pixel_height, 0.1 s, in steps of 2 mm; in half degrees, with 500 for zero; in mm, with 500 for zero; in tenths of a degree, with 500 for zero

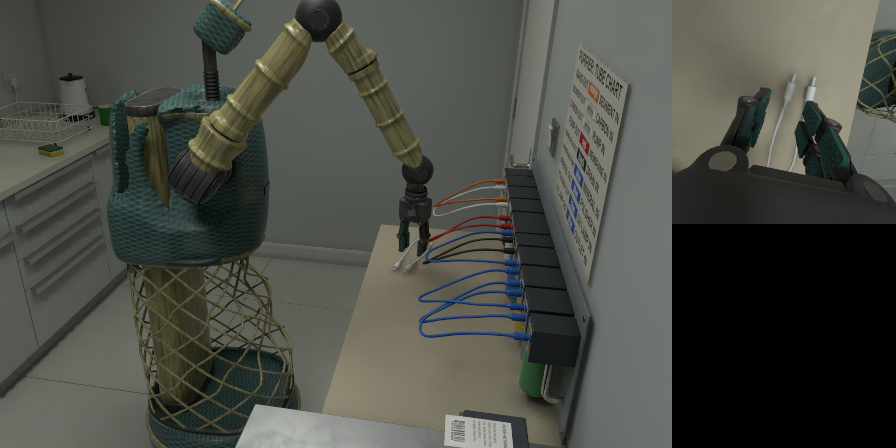R 227 782 1570, 0 100 -1, -86 1 52, 44. Base. Camera 1688, 0 41 91, 100 0 0

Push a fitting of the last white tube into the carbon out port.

R411248448500500500484 B500500500
